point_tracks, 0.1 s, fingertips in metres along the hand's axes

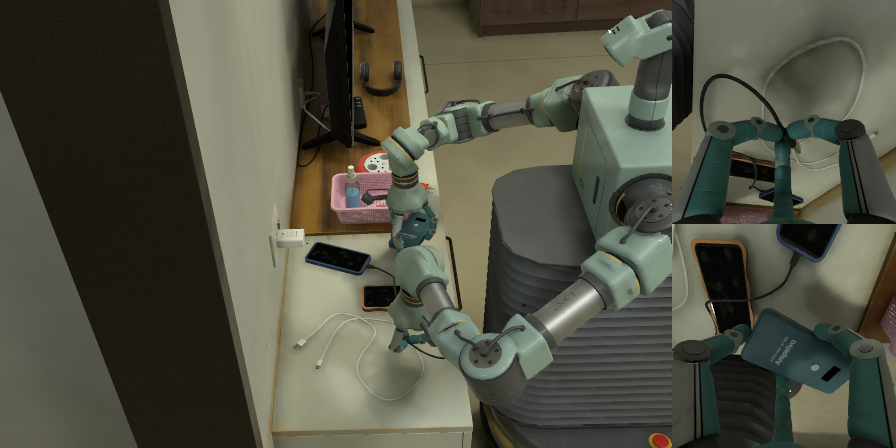R 173 26 1809, 12 80 58, 50 -56 67, 76, tips 0 -50 147, 43 21 148, -36 19 148. L 148 248 1623, -4 71 71, -58 56 -59, 6, tips 0 13 133, 8 -6 132, -8 -7 132. Base. Camera 1280, -7 -77 -63
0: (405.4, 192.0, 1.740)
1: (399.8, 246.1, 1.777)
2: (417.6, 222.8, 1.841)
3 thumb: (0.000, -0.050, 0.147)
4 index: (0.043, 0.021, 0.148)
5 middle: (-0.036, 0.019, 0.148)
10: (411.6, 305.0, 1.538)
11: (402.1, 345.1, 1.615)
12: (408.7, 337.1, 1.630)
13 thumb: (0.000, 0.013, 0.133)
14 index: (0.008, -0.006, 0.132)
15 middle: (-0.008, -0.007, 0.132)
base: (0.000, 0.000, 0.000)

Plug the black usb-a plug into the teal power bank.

0: (405.9, 192.7, 1.735)
1: (399.6, 244.8, 1.778)
2: (420.4, 227.4, 1.825)
3 thumb: (0.000, -0.046, 0.145)
4 index: (0.028, 0.017, 0.146)
5 middle: (-0.019, 0.012, 0.145)
10: (410.9, 303.8, 1.535)
11: (400.2, 341.1, 1.617)
12: (406.2, 335.5, 1.628)
13 thumb: (0.000, 0.008, 0.130)
14 index: (0.005, -0.003, 0.129)
15 middle: (-0.005, -0.003, 0.129)
